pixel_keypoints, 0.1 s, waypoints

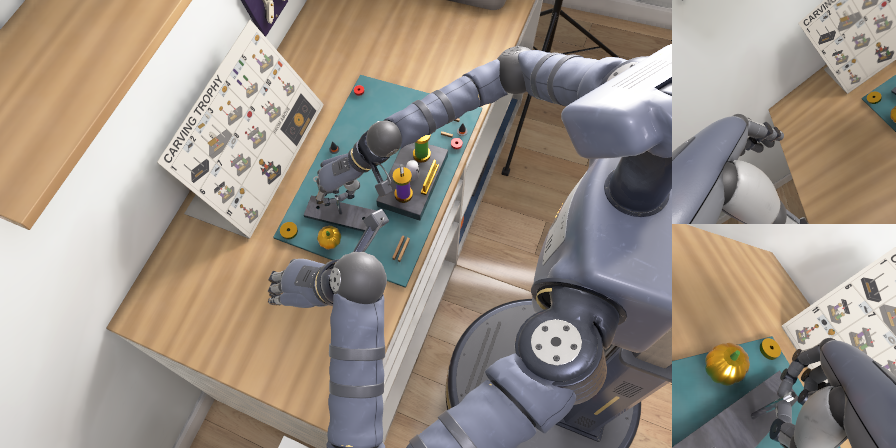R 1 -53 1421, 2 47 88, -99 14 -6, 0, tips 17 36 106, 21 54 108, 6 43 68, -10 40 61, -21 40 54. L -32 115 1024, 13 45 88, 90 32 -30, 96, tips 15 12 123, 21 -106 124, 4 -106 125, -13 -107 122, -28 -104 102. Base. Camera 2114, -13 -45 -88

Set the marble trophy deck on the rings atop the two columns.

R495405472503449475491452474t502510494i499490493m500500499r500500499l500500498 L467560500 B500500499
